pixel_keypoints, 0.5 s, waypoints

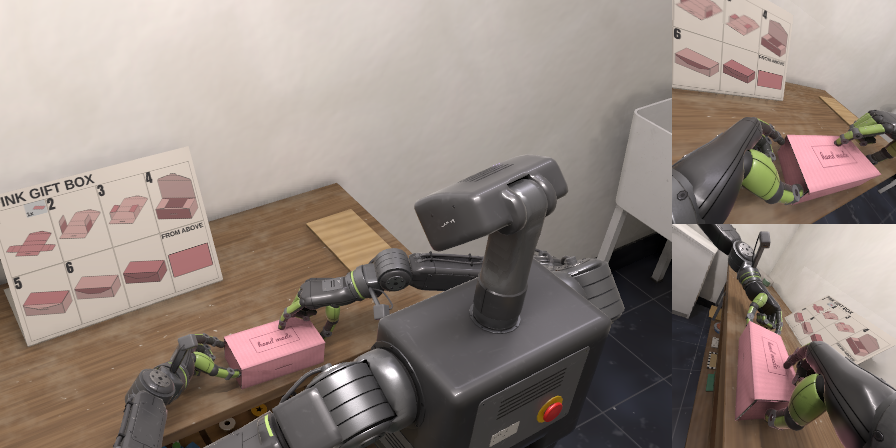R -66 209 1573, -40 75 53, -91 -31 -26, 45, tips 15 5 124, 15 87 125, 6 44 74, -10 40 66, -21 39 60. L -209 254 1514, 71 23 66, 47 55 -69, 44, tips 15 -6 125, 16 -87 126, 6 -43 74, -10 -40 66, -21 -39 59. Base. Camera 1166, 5 -80 -60

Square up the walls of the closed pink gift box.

R490593500480663500451651501t501501500i499500500m500500500r500500500l500500500 L336687500398719496383677504t500510498i499492499m500500500r500500500l500500501 B500500500
